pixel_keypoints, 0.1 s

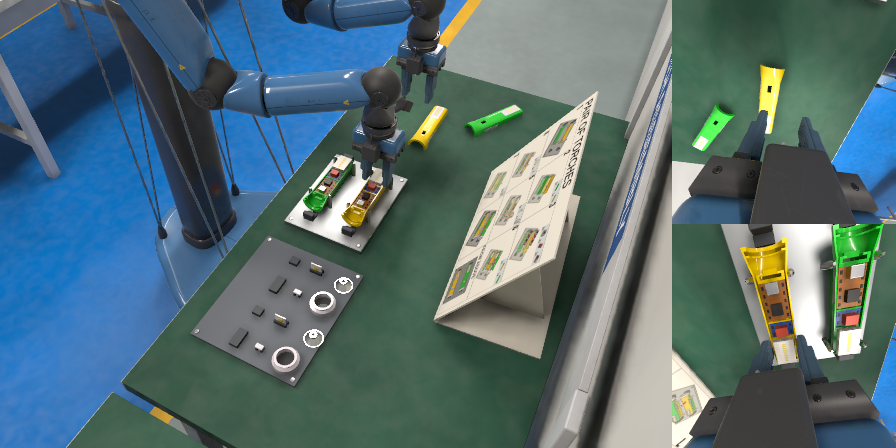R 87 -102 1261, 2 66 75, -88 -34 32, 36. L 186 -299 1367, 2 66 75, -88 -35 33, 46. Base. Camera 940, -2 -66 -75

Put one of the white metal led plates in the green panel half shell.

R539354476550427479524416477 L585234500567297500593309500 B500500500
